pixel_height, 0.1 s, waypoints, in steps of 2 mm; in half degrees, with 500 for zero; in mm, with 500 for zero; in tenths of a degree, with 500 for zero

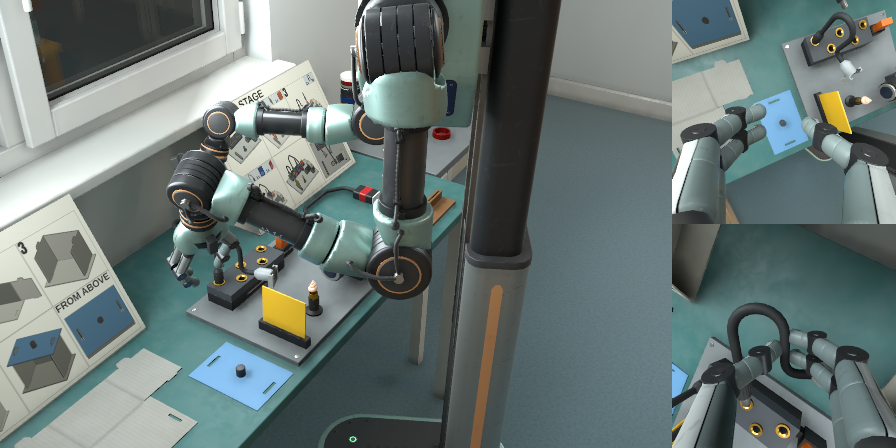R -302 915 1404, -30 93 -21, -1 22 97, 3, tips 0 -9 145, 12 11 146, -12 11 147. L -221 782 1058, -9 93 37, 83 -14 54, 35, tips 0 26 145, 12 -25 147, -12 -25 147. Base. Camera 1744, 0 55 84, 100 0 0

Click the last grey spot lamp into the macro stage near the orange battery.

R191217430496474524497t500524486i500481491m500478489 L201260483514470475499t500500500i500500500m500499500 B500500500
